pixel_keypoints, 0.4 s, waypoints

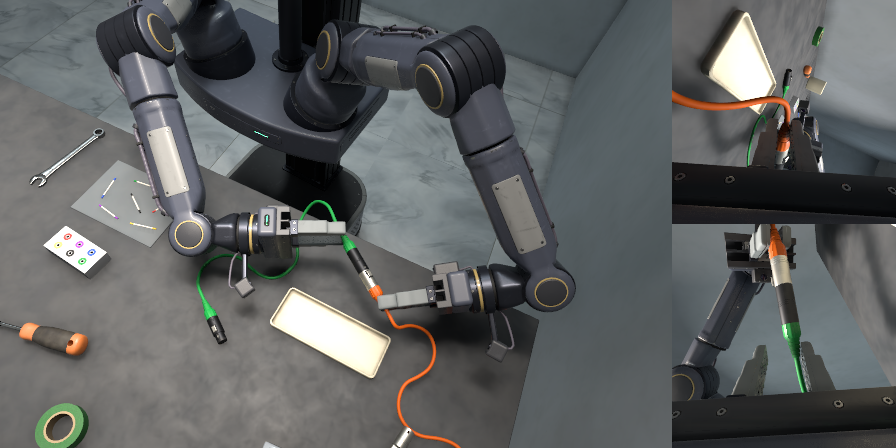R 2 16 713, 100 0 6, -5 38 92, 34. L 77 119 673, -97 17 20, -24 -27 -93, 12. Camera 721, 8 -53 -85

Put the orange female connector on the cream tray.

R398513493473503492473521493 L626595483545618504548619488
